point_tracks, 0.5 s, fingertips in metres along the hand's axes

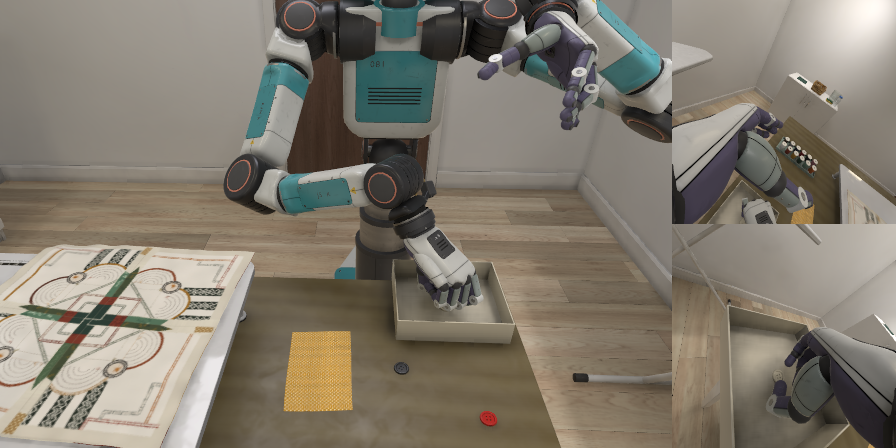R 177 129 761, 1 84 54, 73 36 -58, 9, tips 18 27 104, 18 67 105, 6 36 86, -8 31 77, -18 33 67. L 231 -165 566, -73 65 -22, -63 -52 58, 93, tips 15 10 122, 21 -103 119, 4 -105 123, -13 -106 119, -28 -101 98. Camera 1273, -1 -84 -54
0: (453.1, 241.9, 0.697)
1: (436.3, 298.8, 0.770)
2: (451.9, 307.1, 0.753)
3 thumb: (0.018, 0.027, 0.104)
4 index: (0.018, 0.067, 0.105)
5 middle: (0.006, 0.036, 0.086)
6 ring: (-0.008, 0.031, 0.077)
7 little: (-0.018, 0.033, 0.067)
10: (587.7, 30.8, 0.592)
11: (488.1, 70.7, 0.598)
12: (569.9, 103.8, 0.533)
13 thumb: (0.015, 0.010, 0.122)
14 index: (0.021, -0.103, 0.119)
15 middle: (0.004, -0.105, 0.123)
16 ring: (-0.013, -0.106, 0.119)
17 little: (-0.028, -0.101, 0.098)

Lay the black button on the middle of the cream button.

0: (439.7, 234.0, 0.635)
1: (423.4, 295.9, 0.709)
2: (439.0, 306.5, 0.689)
4 index: (0.017, 0.068, 0.106)
6 ring: (-0.008, 0.032, 0.077)
7 little: (-0.018, 0.032, 0.071)
10: (587.5, 30.8, 0.592)
11: (488.0, 70.7, 0.598)
12: (569.7, 103.7, 0.533)
